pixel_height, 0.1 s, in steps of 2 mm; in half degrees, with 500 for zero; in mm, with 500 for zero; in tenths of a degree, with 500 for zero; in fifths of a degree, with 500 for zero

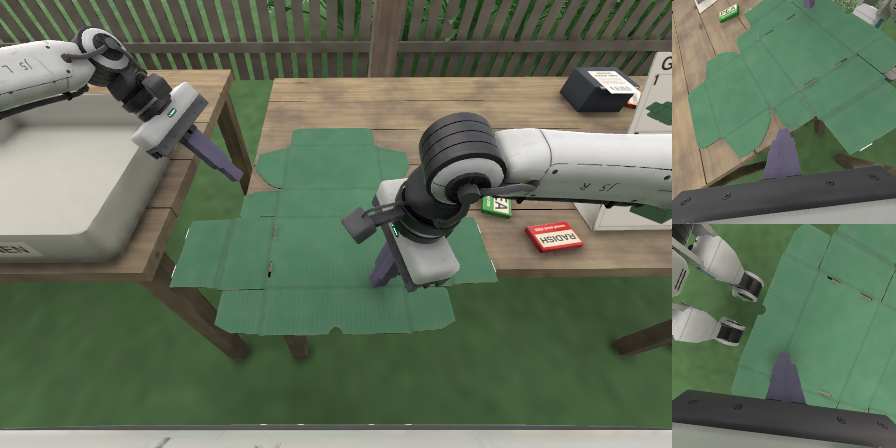R 69 422 211, -15 99 6, -26 -10 96, 0. L -207 409 438, 52 85 -2, -36 20 -91, 0. Base. Head 0 53. Camera 1261, 0 80 60, 100 0 0

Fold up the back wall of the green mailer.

R369290419496518505501 L234171426492485491501
